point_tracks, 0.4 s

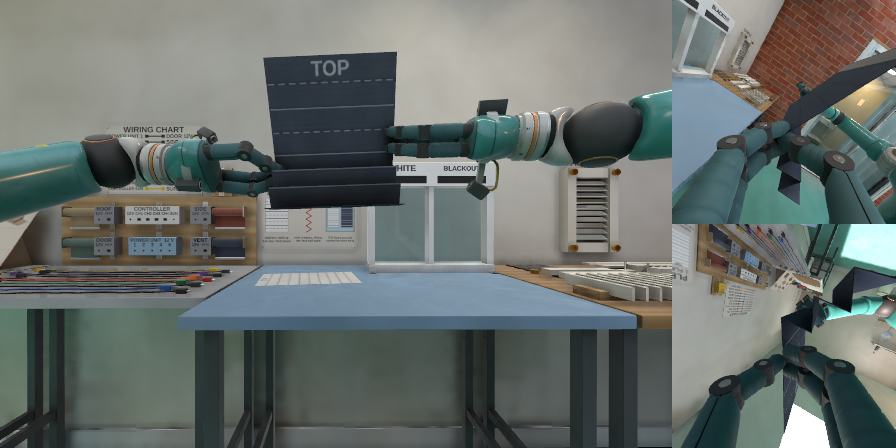R 91 -124 377, -95 -8 31, -32 37 -87, 0, tips 0 -7 145, 12 6 146, -12 5 147. L -93 -82 392, 99 3 11, 11 -50 -86, 0, tips 0 2 143, 12 -2 145, -12 -2 145. Base. Head 0 0. Camera 982, 0 -100 0
0: (488.5, 136.8, 0.340)
1: (397.2, 138.2, 0.386)
2: (395.7, 139.3, 0.368)
3: (0.000, -0.007, 0.145)
4: (0.012, 0.006, 0.146)
5: (-0.012, 0.005, 0.147)
10: (192.0, 165.4, 0.378)
11: (273.9, 165.3, 0.383)
12: (275.1, 174.1, 0.400)
13: (0.000, 0.002, 0.143)
14: (0.012, -0.002, 0.145)
15: (-0.012, -0.002, 0.145)
base: (0.000, 0.000, 0.000)
head: (-0.001, 0.001)

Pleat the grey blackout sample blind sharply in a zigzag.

0: (485.1, 131.6, 0.347)
1: (395.5, 143.8, 0.396)
2: (394.2, 140.5, 0.377)
3: (0.000, 0.023, 0.123)
4: (0.012, -0.017, 0.132)
5: (-0.012, -0.021, 0.131)
10: (192.7, 167.9, 0.380)
11: (274.2, 167.7, 0.385)
12: (275.4, 176.6, 0.402)
13: (0.000, -0.025, 0.124)
14: (0.012, 0.023, 0.129)
15: (-0.012, 0.019, 0.132)
